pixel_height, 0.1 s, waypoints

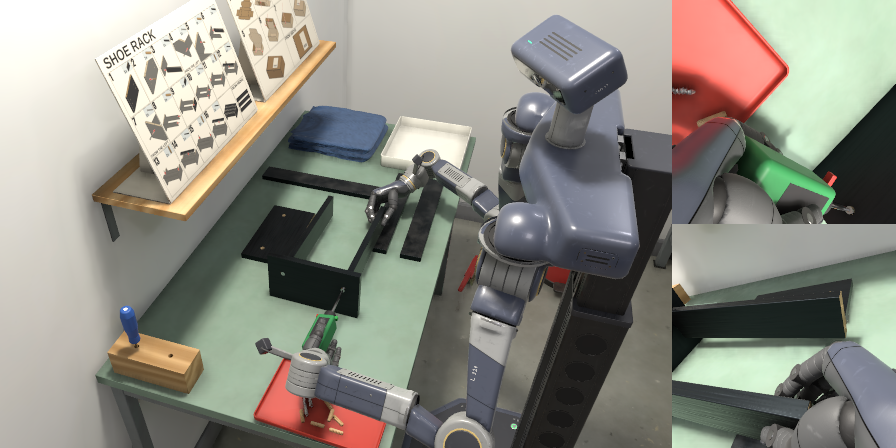R 127 1037 1332, -22 55 -80, -96 2 28, 9, tips 18 32 124, 22 56 124, 2 57 124, -13 57 122, -27 57 108. L -20 998 877, 34 5 94, 23 -97 -4, 32, tips 29 -24 123, 18 -74 125, 4 -68 124, -12 -67 122, -28 -68 109. Base. Camera 1093, 0 62 79, 100 0 0

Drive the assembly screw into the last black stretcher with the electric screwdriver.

R377224046498501498491t506550468i497475487m502486493r501491497l500499500 L325329096501501503485t494453476i502530490m501511495l500500500 B500501500
